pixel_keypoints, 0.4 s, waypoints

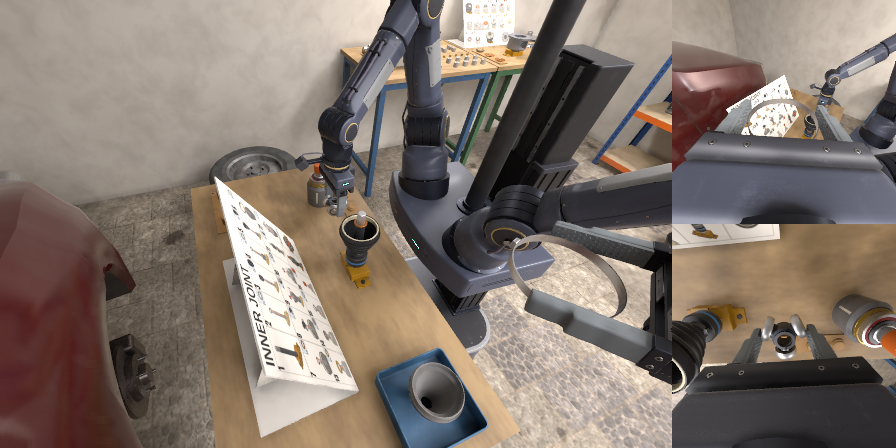R -4 -55 827, -4 71 71, -41 -66 63, 64. L 200 38 279, -79 -32 52, 60 -55 58, 92. Base. Camera 656, 4 -70 -71

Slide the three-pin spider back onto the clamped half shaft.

R512372333516454353503428351 L888661499727515488706619513 B500500500
